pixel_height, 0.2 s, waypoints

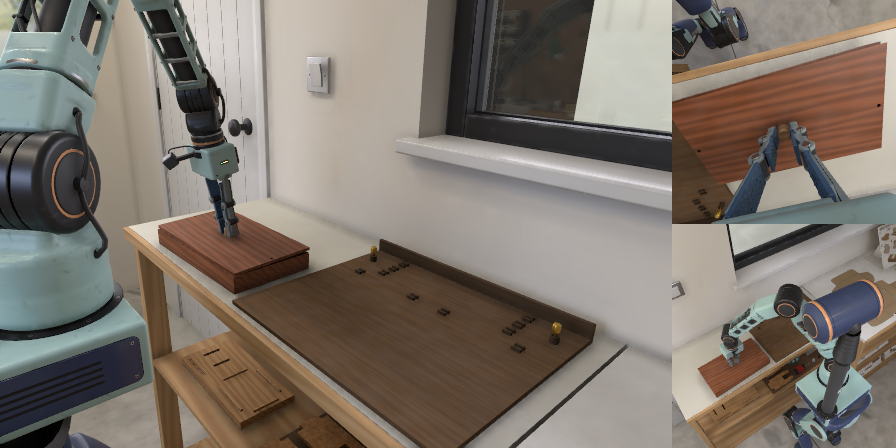R -229 360 993, 12 99 11, -67 0 74, 21. Base. Camera 433, 0 34 94, 100 -1 0

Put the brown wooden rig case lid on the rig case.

R227225072500500500479 B500499500
